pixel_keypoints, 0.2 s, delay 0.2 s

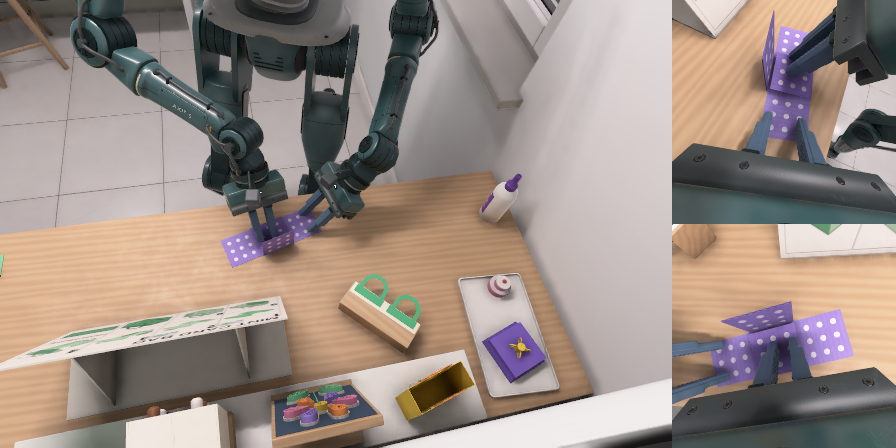R -144 18 888, 12 82 56, -90 32 -28, 16. L -56 -11 916, -65 59 47, -43 -80 42, 33. Base. Camera 812, 8 -49 -87

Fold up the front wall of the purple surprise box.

R413417483436489490416499488 L509440509468477511477507511 B500500500
